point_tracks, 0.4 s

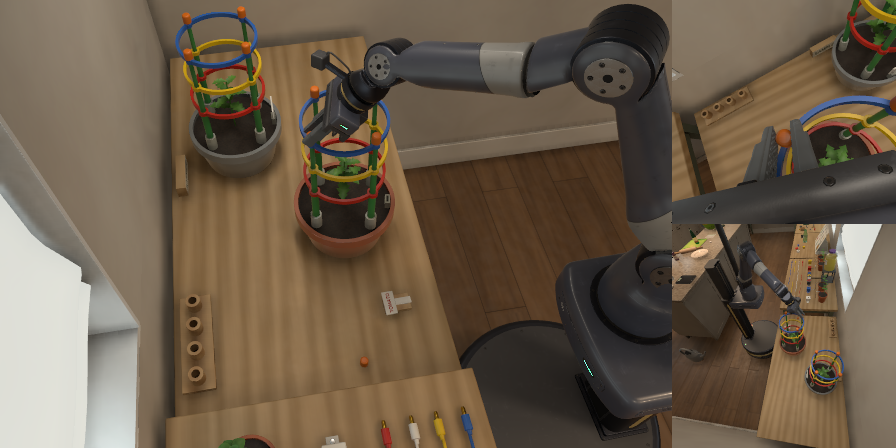R -46 -165 1098, -60 41 69, 7 -83 56, 17. Base. Camera 1213, -1 -56 -83
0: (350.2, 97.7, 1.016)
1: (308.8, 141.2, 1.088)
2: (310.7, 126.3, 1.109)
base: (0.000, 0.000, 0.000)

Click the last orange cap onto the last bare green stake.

0: (350.2, 97.5, 1.017)
1: (308.6, 144.4, 1.084)
2: (311.2, 123.7, 1.113)
